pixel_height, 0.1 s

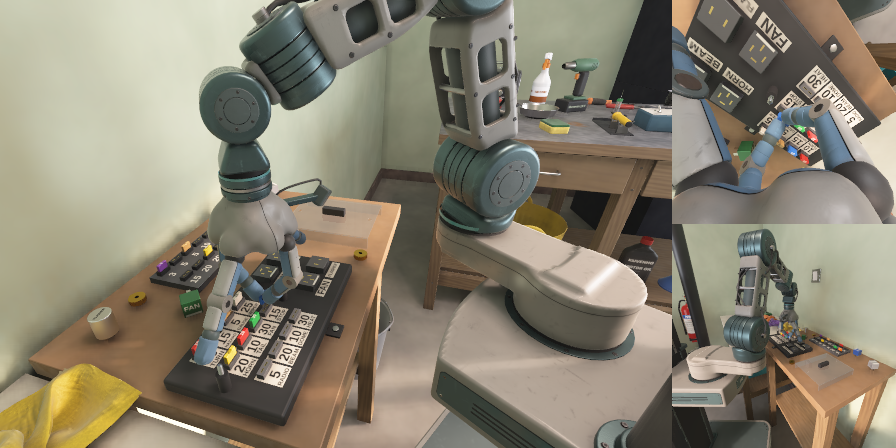R -110 333 382, 0 100 0, -33 0 -94, 160, tips 0 -126 136, 9 0 153, 0 126 136, -10 0 154. Base. Camera 387, -1 50 87, 100 2 0

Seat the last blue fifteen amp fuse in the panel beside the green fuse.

R262294052500501502500t500501500i484500489m500500500r517500489 B500500500
